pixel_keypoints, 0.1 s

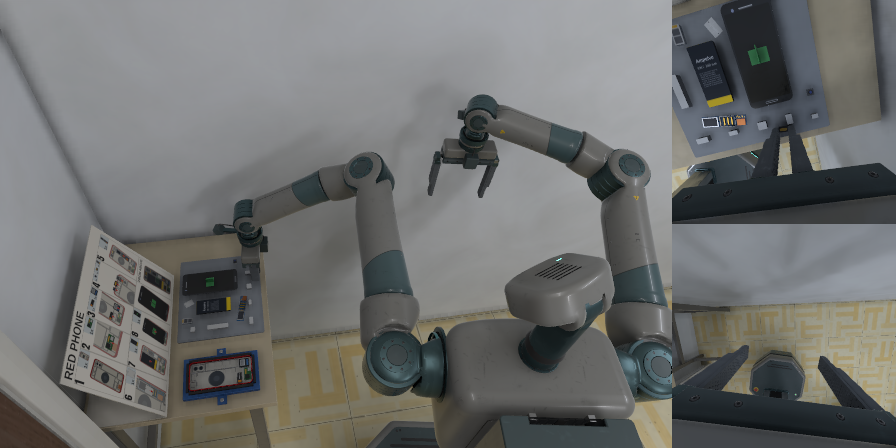R 330 -91 1329, -4 65 76, 100 4 2, 128. L -240 148 1441, -4 65 76, -6 -76 65, 16. Base. Camera 1225, 4 -65 -76

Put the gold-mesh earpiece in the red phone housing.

R628401500591448500644451500 L415532491419563489418575493 B500500500
